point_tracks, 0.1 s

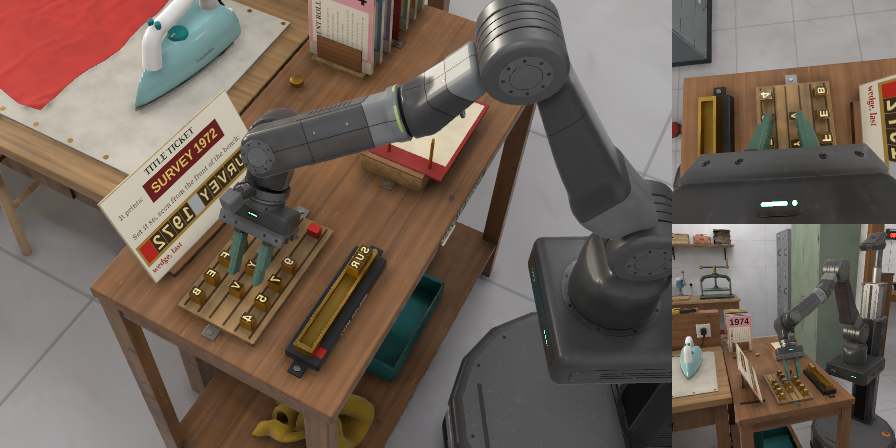R -138 73 1257, -25 88 40, -87 -39 31, 32. Base. Camera 1124, -1 -60 -80
0: (262.4, 201.1, 1.209)
1: (259.9, 277.4, 1.249)
2: (231.7, 263.6, 1.265)
base: (0.000, 0.000, 0.000)

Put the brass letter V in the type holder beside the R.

0: (250.8, 206.6, 1.214)
1: (248.2, 282.3, 1.255)
2: (220.3, 268.5, 1.270)
